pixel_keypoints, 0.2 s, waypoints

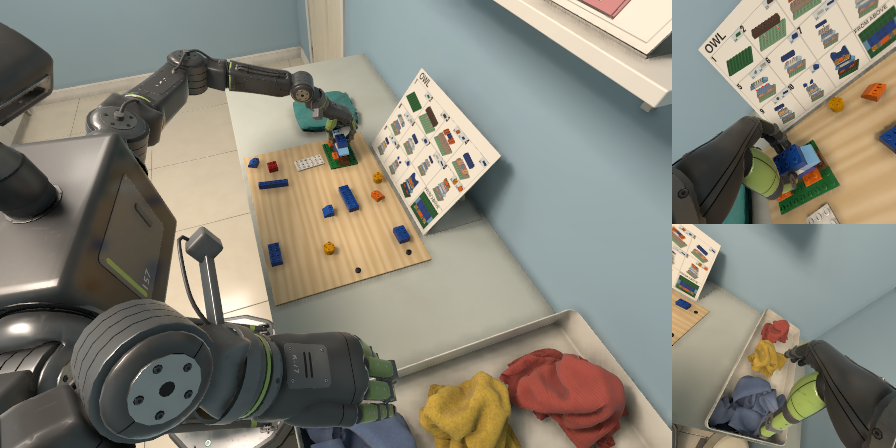R -9 173 377, 3 60 80, 99 -15 7, 96, tips 15 -12 123, 21 106 124, 4 106 125, -13 107 122, -28 104 102. L 17 -279 1106, 4 60 80, -96 23 -13, 35, tips 15 -21 124, 24 -71 125, 6 -71 125, -10 -42 56, -22 -42 51. Base. Camera 820, -3 -60 -80

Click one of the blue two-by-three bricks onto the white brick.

R484681499440743500542715500 L503324500495374499513368500t500503500i500496500m500496500r500502506l501502505 B500500500
